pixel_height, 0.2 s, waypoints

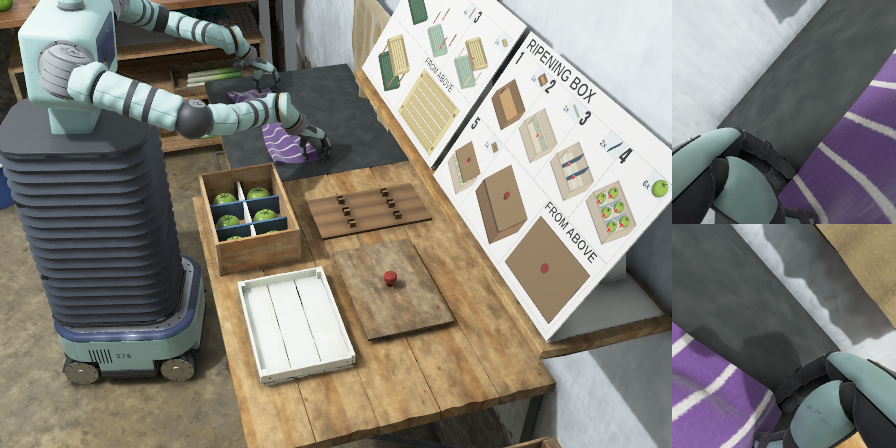R -63 1136 1710, 0 100 0, 96 0 28, 29, tips 12 16 105, 18 57 106, 4 59 105. L -227 1136 2100, -1 100 0, -96 -1 -28, 31, tips 12 -16 105, 17 -59 105, 3 -59 105. Base. Camera 1149, 0 63 78, 100 0 0

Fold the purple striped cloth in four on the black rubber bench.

R314155009500500500481t500506500i500494500m500495500 L266089009500500500482t500494500i500504500m500505500 B500500500
